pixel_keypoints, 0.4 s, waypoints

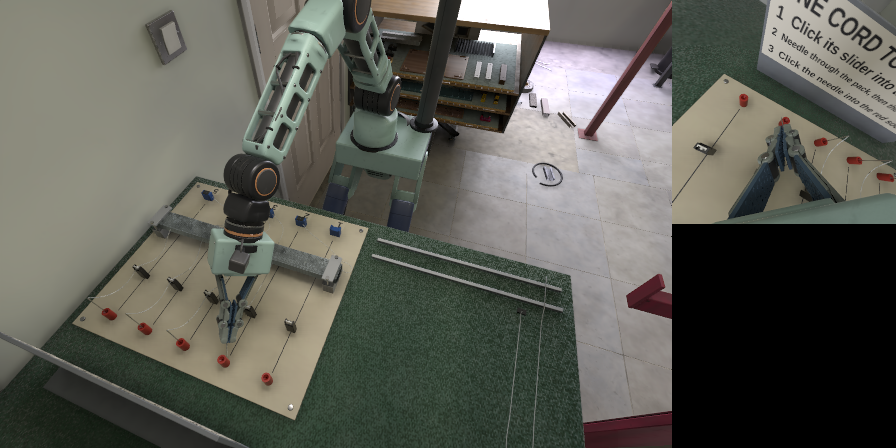R -193 191 590, -21 95 23, -86 -7 -50, 0. Base. Camera 644, -2 -62 -78

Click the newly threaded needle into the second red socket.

R397568473390660476385666469 B500500500
